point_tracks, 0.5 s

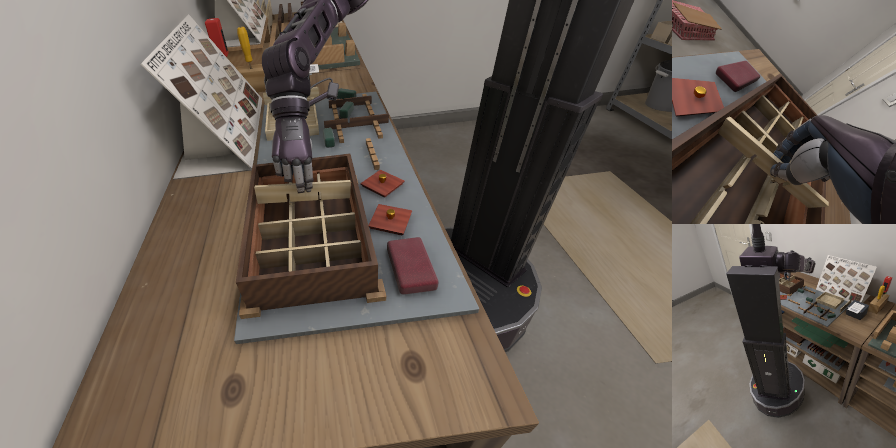R -58 -71 621, 1 74 68, 11 67 -73, 2, tips 12 32 105, 20 46 105, 6 46 106, -8 35 52, -18 34 47. Base. Camera 1319, -7 -73 -68
0: (297.5, 120.9, 0.539)
1: (302.7, 179.8, 0.629)
2: (303.2, 187.0, 0.613)
3: (0.012, 0.032, 0.105)
4: (0.020, 0.046, 0.105)
5: (0.006, 0.046, 0.106)
6: (-0.008, 0.035, 0.052)
7: (-0.018, 0.034, 0.047)
base: (0.000, 0.000, 0.000)

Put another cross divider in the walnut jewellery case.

0: (292.8, 130.8, 0.543)
1: (302.7, 186.0, 0.635)
2: (303.2, 193.0, 0.621)
3: (0.013, 0.037, 0.103)
4: (0.020, 0.044, 0.104)
5: (0.005, 0.044, 0.104)
6: (-0.008, 0.035, 0.051)
7: (-0.018, 0.033, 0.047)
